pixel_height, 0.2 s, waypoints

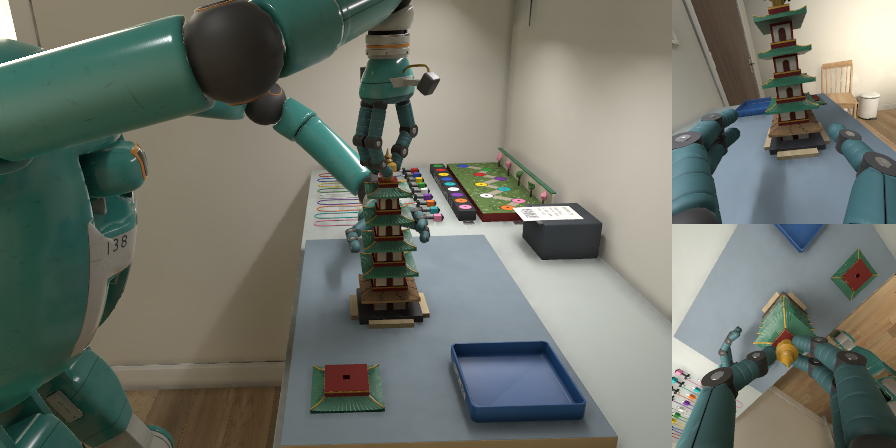R 69 208 782, 1 100 0, -71 0 -70, 14, tips 0 -15 144, 12 17 146, -12 15 146. L 78 366 879, 4 3 -100, -98 21 -3, 100, tips 0 59 146, 12 -58 147, -12 -58 147. Base. Camera 464, -1 36 93, 100 3 0

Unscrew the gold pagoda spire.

R388162257500499500505t500497500i500503500m500503500 L388237098500500500501t500501500i500499500m500499500 B500500500
